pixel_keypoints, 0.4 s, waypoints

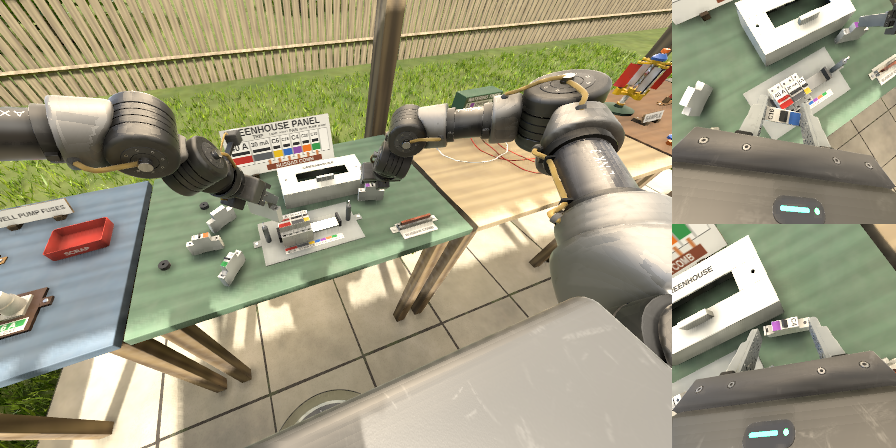R 122 -139 770, -4 3 100, 100 -5 4, 66. L -172 -66 584, 24 11 96, 92 30 -26, 44. Base. Head -20 49. Camera 1454, 0 -66 -75

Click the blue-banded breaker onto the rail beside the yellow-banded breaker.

R546418500 L434417629473457570462439588 B500500500
